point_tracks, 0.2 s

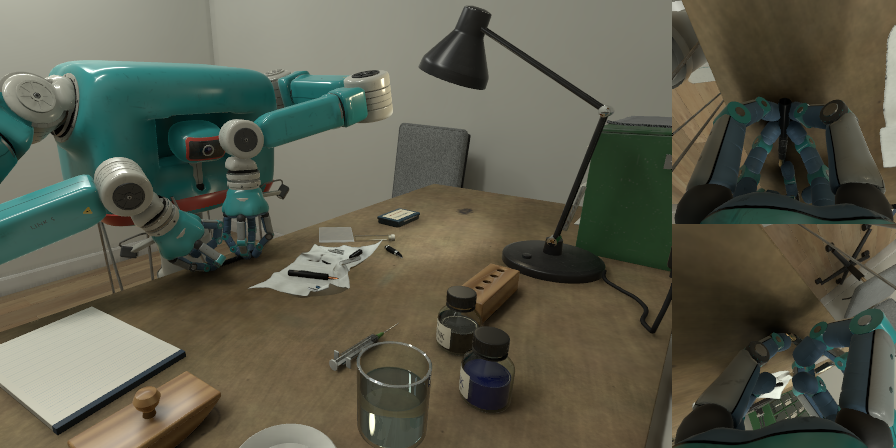R -222 71 767, 39 59 71, 47 -79 39, 7, tips 0 -1 124, 19 0 91, 0 20 91, -19 0 91. L -167 54 821, 1 97 26, 100 0 -4, 12, tips 0 13 122, 12 0 121, 0 -12 121, -12 0 121. Camera 315, -1 -95 -31
0: (166.2, 223.5, 0.681)
1: (206.6, 269.0, 0.762)
2: (215.4, 256.6, 0.772)
3: (0.000, -0.001, 0.124)
4: (0.019, 0.000, 0.091)
5: (0.000, 0.020, 0.091)
6: (-0.019, 0.000, 0.091)
10: (243.4, 189.4, 0.790)
11: (255.8, 251.3, 0.820)
12: (239.3, 251.2, 0.821)
13: (0.000, 0.013, 0.122)
14: (0.012, 0.000, 0.121)
15: (0.000, -0.012, 0.121)
16: (-0.012, 0.000, 0.121)

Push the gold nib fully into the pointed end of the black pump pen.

0: (166.3, 222.9, 0.681)
1: (206.7, 268.6, 0.761)
2: (215.6, 255.9, 0.771)
10: (243.5, 189.8, 0.789)
11: (252.9, 251.7, 0.820)
12: (242.5, 251.7, 0.821)
13: (0.001, -0.005, 0.110)
14: (-0.009, 0.000, 0.107)
15: (0.003, 0.010, 0.106)
16: (0.008, -0.001, 0.109)
